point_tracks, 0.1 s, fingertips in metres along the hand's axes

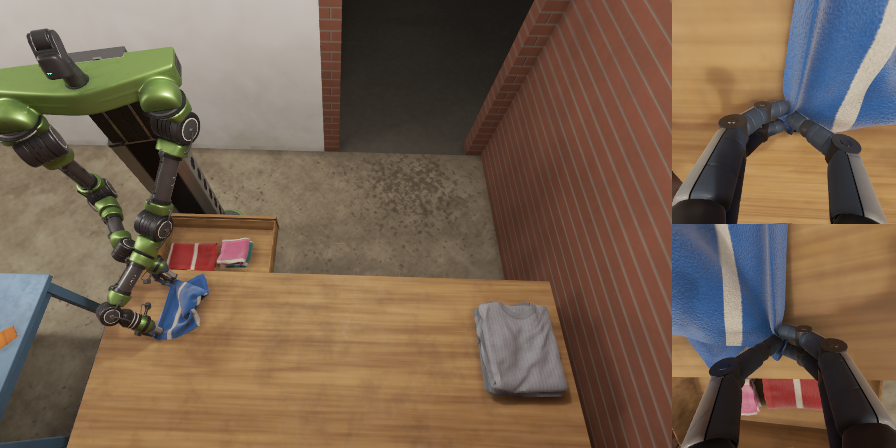R -717 248 1535, 15 66 74, -98 2 18, 0, tips 0 -10 145, 12 3 147, -12 3 146. L -743 440 1450, -5 51 86, 99 13 -2, 0, tips 0 11 144, 12 -4 146, -12 -5 145. Base. Camera 2293, 0 -46 -89
0: (154.4, 264.5, 1.447)
1: (171.1, 280.5, 1.533)
2: (166.9, 280.5, 1.537)
3 thumb: (0.000, -0.010, 0.145)
4 index: (0.012, 0.003, 0.147)
5 middle: (-0.012, 0.003, 0.146)
10: (140.4, 323.1, 1.347)
11: (155.2, 331.2, 1.450)
12: (150.4, 330.6, 1.451)
13 thumb: (0.000, 0.011, 0.144)
14 index: (0.012, -0.004, 0.146)
15 middle: (-0.012, -0.005, 0.145)
base: (0.000, 0.000, 0.000)

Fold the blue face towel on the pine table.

0: (153.5, 263.8, 1.439)
1: (170.3, 279.9, 1.526)
2: (166.1, 279.9, 1.529)
3 thumb: (0.000, 0.016, 0.129)
4 index: (0.012, -0.018, 0.135)
5 middle: (-0.012, -0.018, 0.135)
10: (140.0, 322.8, 1.343)
11: (154.8, 330.9, 1.446)
12: (150.0, 330.2, 1.446)
13 thumb: (0.000, -0.013, 0.130)
14 index: (0.012, 0.017, 0.135)
15 middle: (-0.012, 0.011, 0.136)
